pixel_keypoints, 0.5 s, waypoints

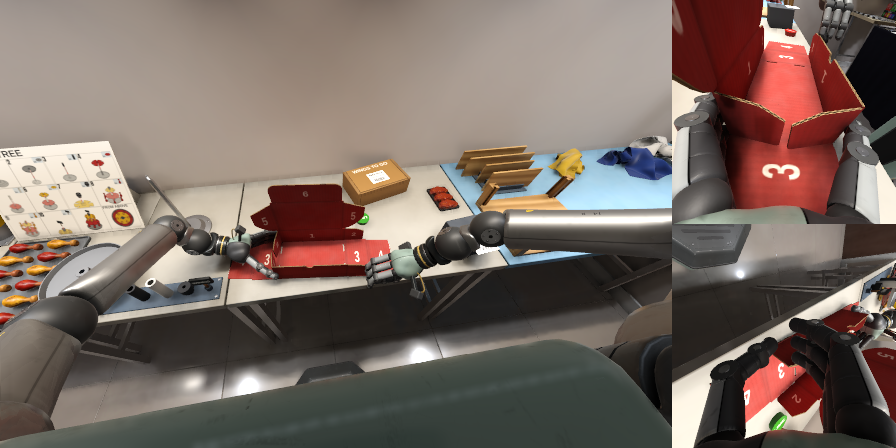R 111 156 641, -67 48 56, -74 -39 -55, 14, tips 0 -16 145, 23 15 147, 0 15 147, -23 15 147. L -188 94 721, 95 18 27, 4 76 -65, 126, tips 0 80 143, 23 -74 147, 0 -75 146, -23 -75 146. Base. Head -9 52. Camera 662, 0 -62 -79

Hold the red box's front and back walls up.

R576561520543586517535581508t500500500i500500500m500500500r500500500 L402534501438571506444517497t500489505i500507503m500501500r500510503 B500500500 E501500
